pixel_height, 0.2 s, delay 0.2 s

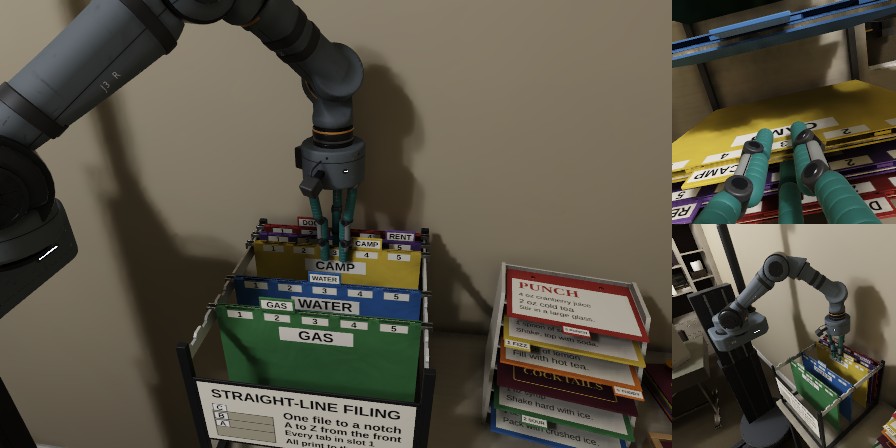R -9 414 669, 0 100 0, -93 0 -36, 21. Camera 674, -1 47 88, 100 2 0

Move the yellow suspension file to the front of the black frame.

R333232301500500500492
